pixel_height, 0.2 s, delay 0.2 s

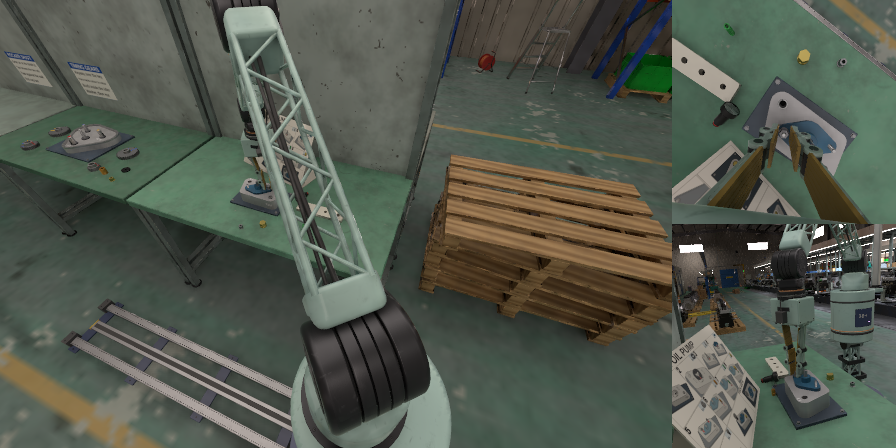R -307 759 990, 0 100 0, -100 0 -10, 22. Base. Camera 859, 0 72 70, 100 0 0

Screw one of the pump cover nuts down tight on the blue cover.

R267183100500424500500
